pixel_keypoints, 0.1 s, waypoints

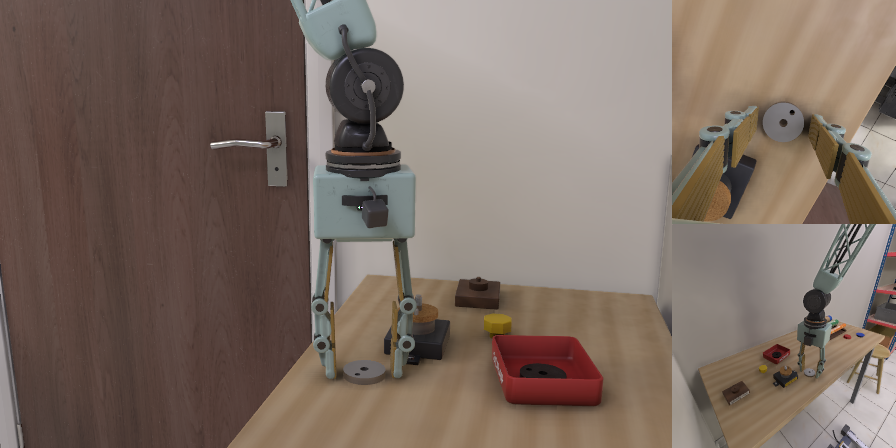R 35 168 873, 1 97 22, -100 1 0, 70. Camera 391, -1 -97 -23

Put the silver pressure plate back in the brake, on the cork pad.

R526560499552694500500694500
